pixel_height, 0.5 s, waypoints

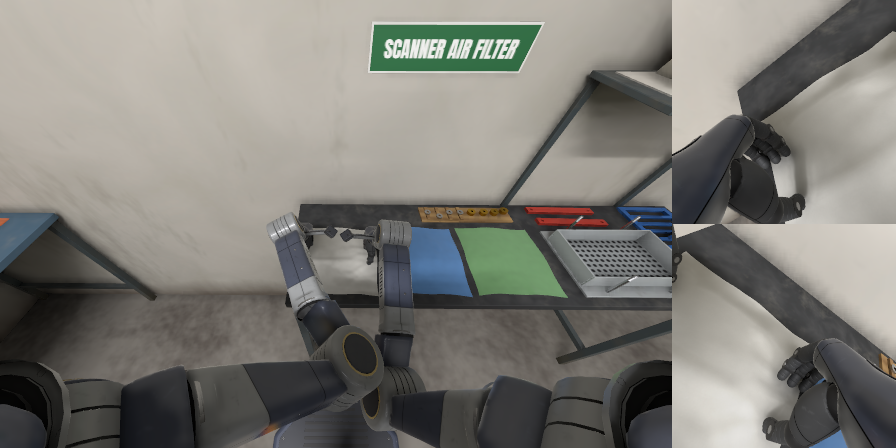R 103 631 428, -5 99 -8, 2 8 100, 45, tips 15 17 124, 21 77 125, 4 77 125, -13 78 122, -28 80 109. L -89 631 443, 5 100 -8, -1 -8 -100, 45, tips 15 -16 124, 21 -77 125, 4 -76 125, -12 -77 122, -28 -80 109. Base. Head 0 49. Camera 649, 0 75 66, 100 0 0

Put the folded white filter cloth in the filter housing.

R367256016499500500499t500500500i500500500m500500501r500500500l500499500 L307252016499500500501t500500500i500499500m500497501r500500500l500499500 B500500500
